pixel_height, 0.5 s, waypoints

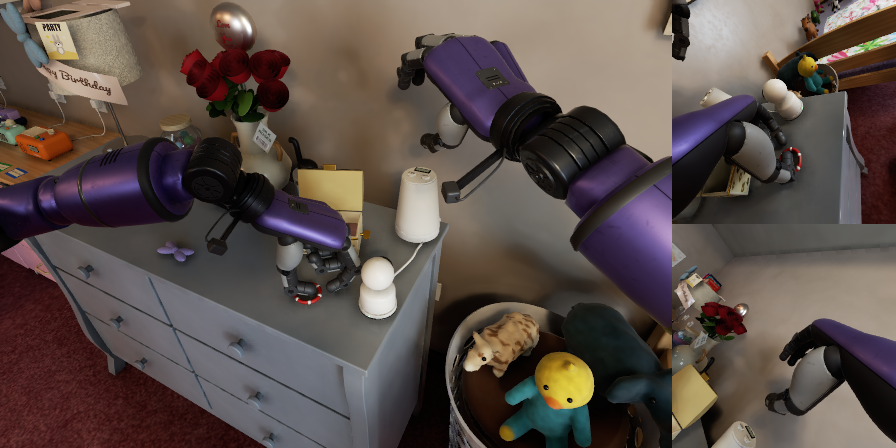R 137 320 745, -20 61 77, -26 -79 56, 90, tips 26 24 218, 37 140 220, 7 140 219, -22 141 213, -48 144 191. L -71 641 601, 0 100 0, -98 0 -17, 4, tips 29 -60 196, 32 -104 197, 10 -76 130, -17 -70 116, -37 -68 104. Camera 644, -4 61 79, 100 6 0

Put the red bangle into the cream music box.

R419109322500500500501t500500499i500501500m500500500r500500500 L320290000501499499496t500495500i500503500m500500500r500500500l500500500
